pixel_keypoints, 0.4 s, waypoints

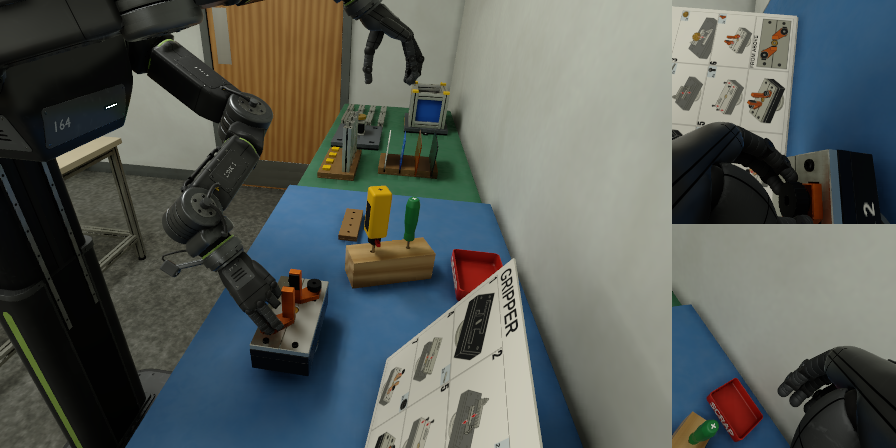R 94 -260 690, -1 86 51, 99 -5 12, 58, tips 12 4 105, 18 74 106, 3 75 106, -11 75 102, -23 77 91. L -112 153 636, 34 65 68, -56 -44 70, 26, tips 14 -22 104, 20 -60 105, 5 -60 106, -7 -34 48, -18 -33 43. Base. Camera 570, 3 -86 -51

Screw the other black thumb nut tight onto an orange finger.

R557164499529280497575280499t500500500i500500500m500500500r500500500l500499500 L394583486423628493437648505t498497499i500503500m500503500r499500508l501501507 B500500500
